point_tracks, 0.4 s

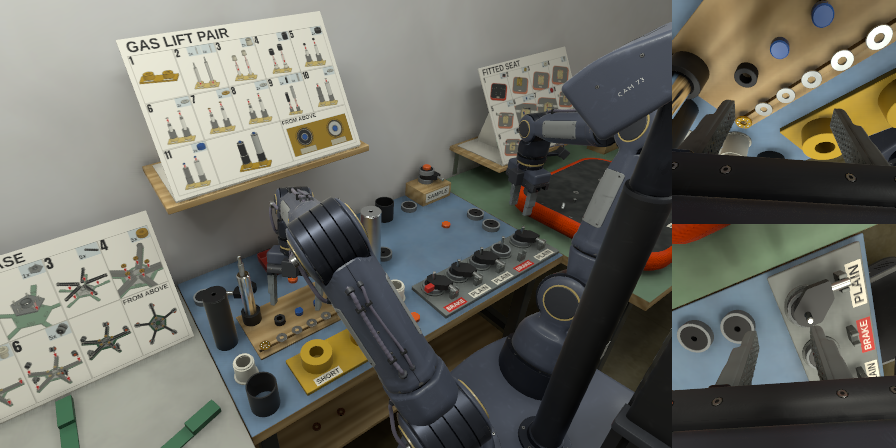R 499 -50 1159, 5 83 56, 28 53 -80, 48. L -88 170 942, -1 95 31, 98 8 -19, 90. Base. Camera 1507, -4 -82 -56
0: (528.6, 164.5, 1.092)
1: (511.8, 198.6, 1.186)
2: (527.6, 210.9, 1.131)
10: (293.9, 249.5, 0.904)
11: (319.2, 303.0, 0.931)
12: (271.1, 297.5, 0.952)
base: (0.000, 0.000, 0.000)

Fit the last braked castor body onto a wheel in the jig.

0: (517.1, 153.7, 1.111)
1: (497.0, 189.7, 1.199)
2: (520.7, 197.7, 1.159)
10: (284.3, 246.1, 0.972)
11: (285.5, 300.8, 0.977)
12: (262.3, 289.2, 1.012)
